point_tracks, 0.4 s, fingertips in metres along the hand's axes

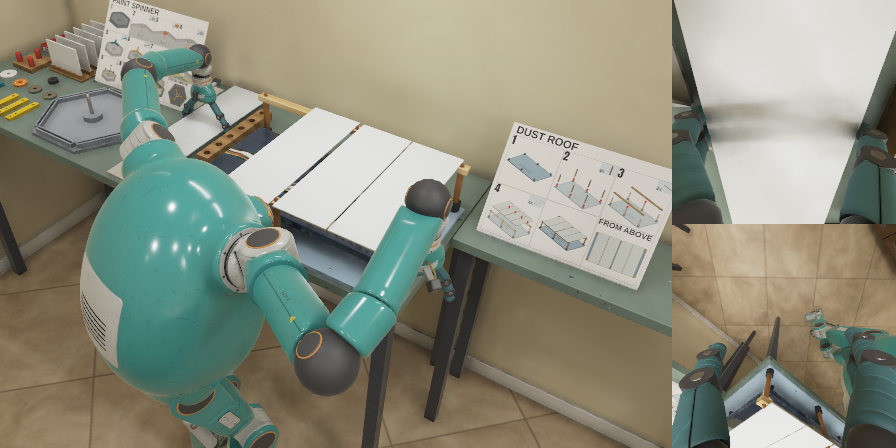R 137 142 1167, -3 76 65, -96 16 -24, 126, tips 0 -75 146, 12 74 147, -12 74 147. L -418 -325 2090, -3 76 65, 85 36 -39, 126, tips 0 83 140, 12 -84 140, -12 -84 140. Base. Camera 2000, 3 -76 -65
0: (418.8, 253.4, 1.088)
1: (447.8, 293.9, 1.184)
2: (372.7, 309.5, 1.149)
3 thumb: (0.000, -0.075, 0.146)
4 index: (0.012, 0.074, 0.147)
5 middle: (-0.012, 0.074, 0.147)
10: (202.2, 89.4, 2.012)
11: (223.6, 129.5, 2.062)
12: (188.9, 115.7, 2.118)
13 thumb: (0.000, 0.083, 0.140)
14 index: (0.012, -0.084, 0.140)
15 middle: (-0.012, -0.084, 0.140)
base: (0.000, 0.000, 0.000)

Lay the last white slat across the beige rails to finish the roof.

0: (418.9, 253.2, 1.088)
1: (447.9, 293.7, 1.184)
2: (372.9, 309.4, 1.149)
4 index: (0.012, 0.074, 0.146)
5 middle: (-0.012, 0.073, 0.146)
10: (201.9, 87.0, 2.007)
11: (223.4, 127.2, 2.057)
12: (188.6, 113.6, 2.113)
13 thumb: (0.000, 0.064, 0.148)
14 index: (0.012, -0.070, 0.146)
15 middle: (-0.012, -0.071, 0.145)
